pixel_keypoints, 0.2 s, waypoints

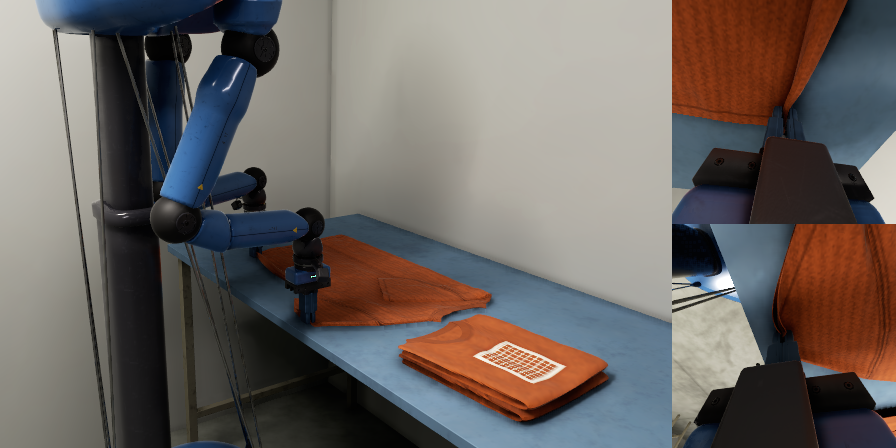R -65 216 1583, -1 96 26, 83 -14 54, 4. L -243 86 2056, -1 96 27, -83 14 -54, 8. Base. Camera 1435, 1 -97 -26

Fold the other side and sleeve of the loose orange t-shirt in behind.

R471566500468640501473638499 L418485500416543501421542499 B500500500
